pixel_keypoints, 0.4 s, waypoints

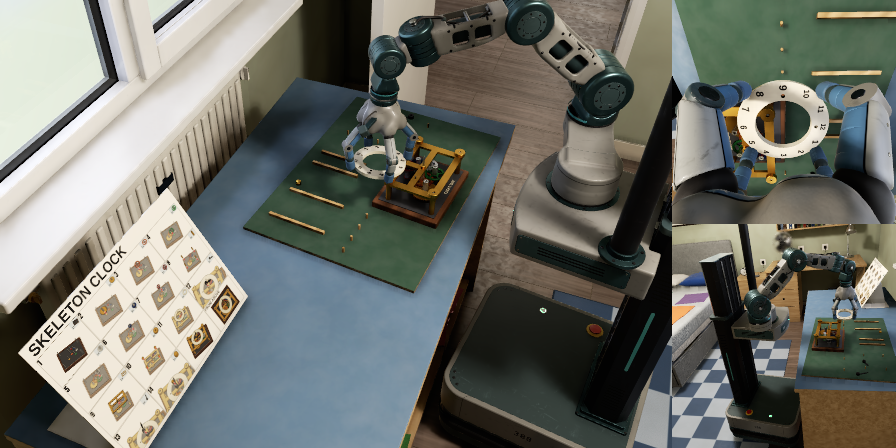R 99 -151 1579, -2 74 67, -30 -64 71, 119, tips 0 -67 157, 66 0 158, 0 70 157, -72 0 157. Base. Camera 1139, 0 -72 -70

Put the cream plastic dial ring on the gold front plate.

R584320512589407517569362509t500505500i491501500m499489501r512501500 B500500500
